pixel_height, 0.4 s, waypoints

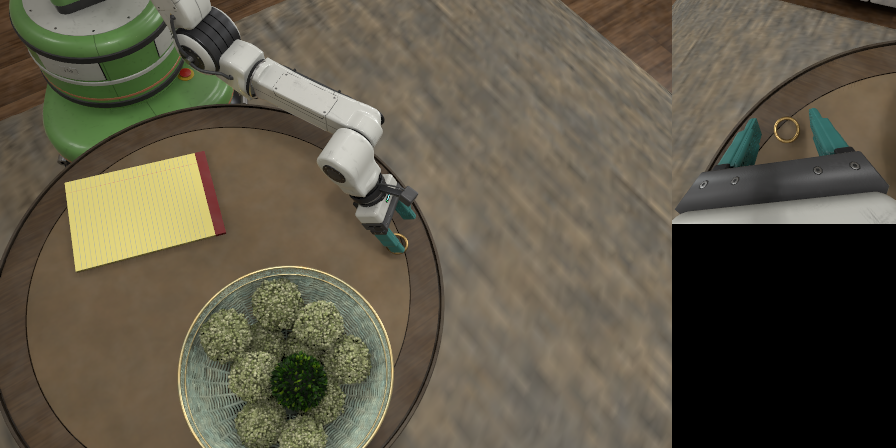R 191 910 446, 57 79 -21, -35 0 -94, 68. Camera 980, 6 89 45, 100 -7 0

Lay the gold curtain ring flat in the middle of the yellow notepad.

R397240016
